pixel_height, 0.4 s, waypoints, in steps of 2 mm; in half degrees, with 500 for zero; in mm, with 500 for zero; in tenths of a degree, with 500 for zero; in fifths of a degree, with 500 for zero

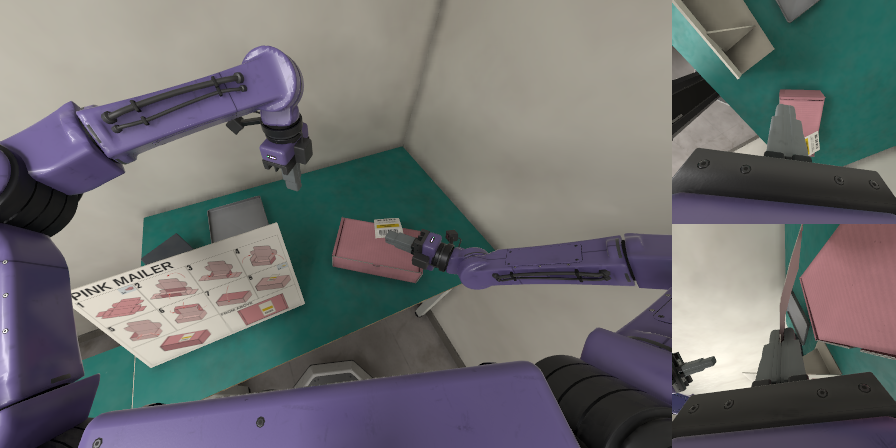R 150 561 349, -79 26 55, 21 97 -15, 4. L -92 380 375, 0 100 0, 37 0 93, 0. Base. Head -6 55. Camera 1532, 0 82 58, 100 0 0

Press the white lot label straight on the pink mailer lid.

R390237485500500500496 L292182576500500500500 B479502384 E500500
